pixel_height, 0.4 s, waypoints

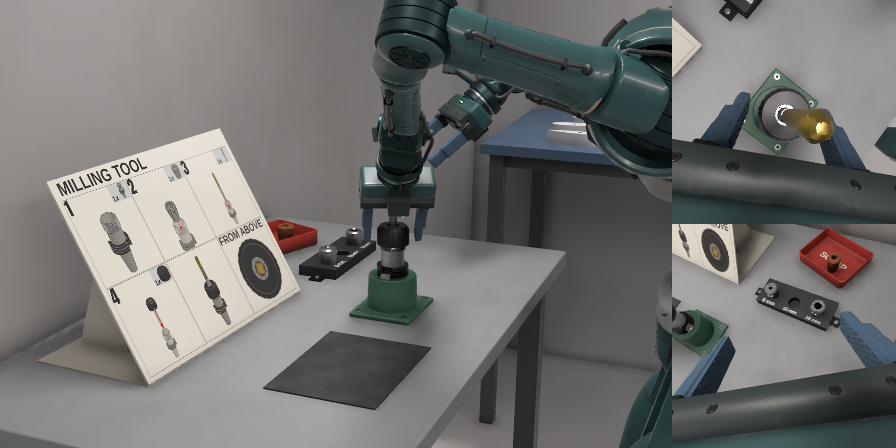R 158 399 1860, -74 64 -18, -24 0 97, 110. L 88 470 1596, -3 87 49, 100 1 5, 68. Base. Camera 599, 0 28 96, 100 0 0

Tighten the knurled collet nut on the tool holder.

R424151199 L392231129500442500499 B500500501
